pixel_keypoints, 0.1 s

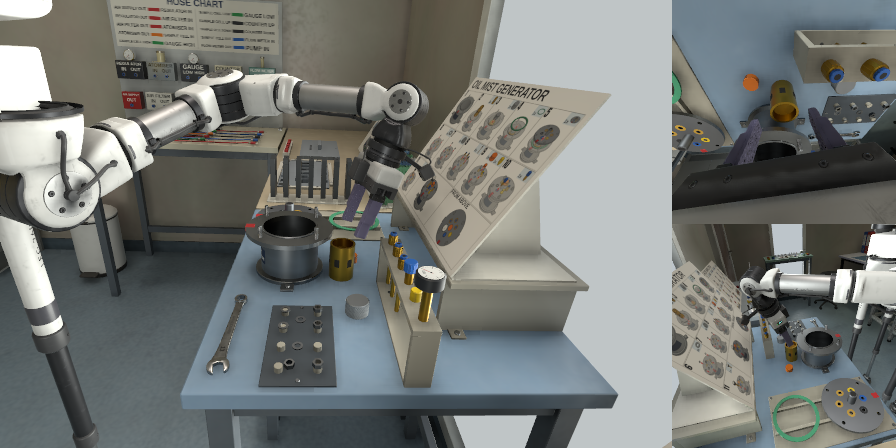R 35 -3 698, -37 88 29, 26 40 -88, 66. Camera 1237, 5 -92 -40

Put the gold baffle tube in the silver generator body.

R543412506509487505523516505
